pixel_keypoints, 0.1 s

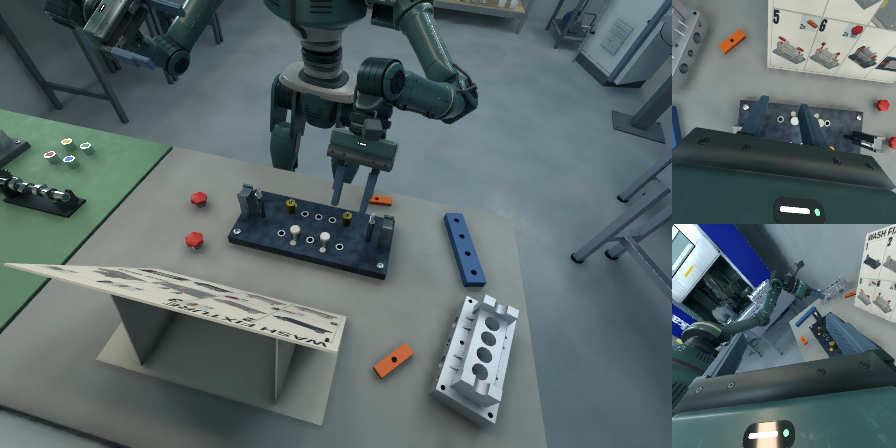R -317 -343 571, 93 34 -12, -36 91 -20, 110. L 25 -39 568, -22 92 32, -94 -29 18, 42. Base. Camera 618, 6 -62 -78

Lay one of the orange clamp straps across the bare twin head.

R271192500 L529367500 B514526508
